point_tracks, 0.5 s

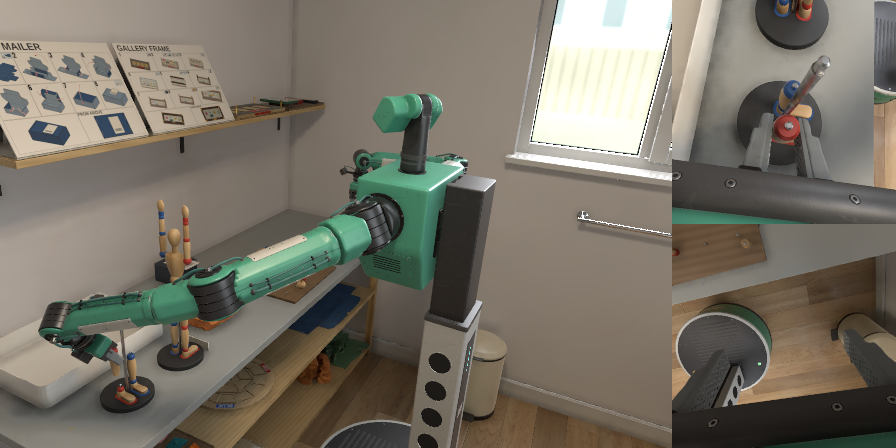R 94 -60 2073, -6 94 34, 48 -27 83, 110. L -565 341 1290, 24 59 77, 88 20 -43, 21. Base. Camera 927, 6 -94 -34
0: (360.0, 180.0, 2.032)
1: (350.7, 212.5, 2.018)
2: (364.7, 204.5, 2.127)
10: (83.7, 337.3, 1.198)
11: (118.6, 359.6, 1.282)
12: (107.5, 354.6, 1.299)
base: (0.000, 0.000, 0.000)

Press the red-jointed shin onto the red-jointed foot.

0: (360.0, 180.0, 2.032)
1: (350.7, 212.5, 2.019)
2: (364.6, 204.6, 2.127)
10: (86.5, 344.5, 1.208)
11: (118.3, 365.0, 1.295)
12: (112.9, 362.4, 1.304)
